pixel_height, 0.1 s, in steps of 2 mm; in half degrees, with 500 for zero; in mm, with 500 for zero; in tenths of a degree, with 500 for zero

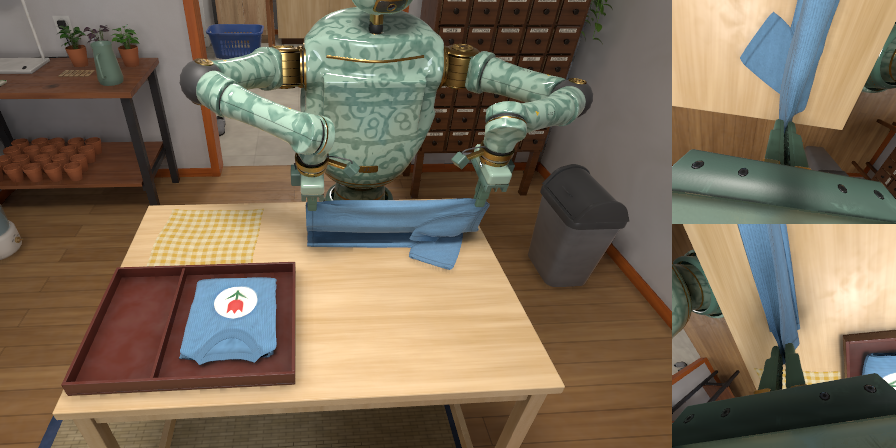R -44 585 856, -2 96 28, 6 28 -96, 6. L 345 578 871, -1 99 15, -7 -15 99, 4. Base. Camera 1479, 1 60 80, 100 -2 0

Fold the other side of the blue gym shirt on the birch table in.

R311200449500500500501 L478196452500500500496 B500500500
